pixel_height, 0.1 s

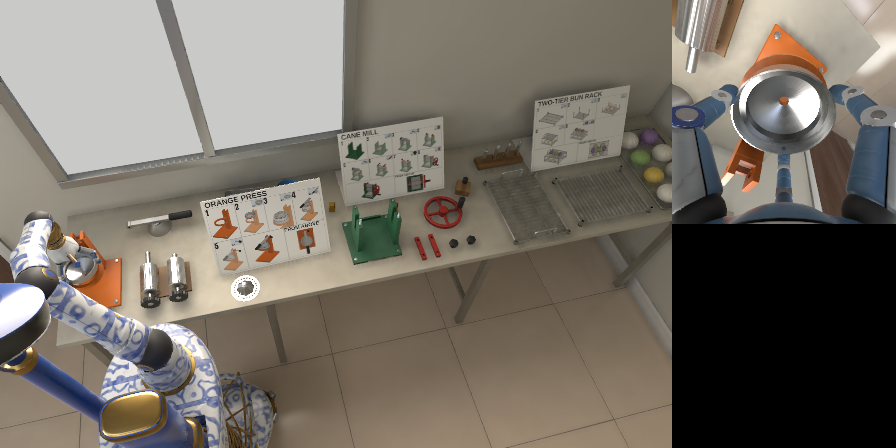R -847 1433 814, 1 100 1, -95 1 -31, 108, tips 0 -63 147, 54 31 146, -53 30 147. Base. Camera 1621, 0 83 57, 100 0 0

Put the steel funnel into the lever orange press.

R078266183500500500485t500516500i476489499m525489498 B500500500
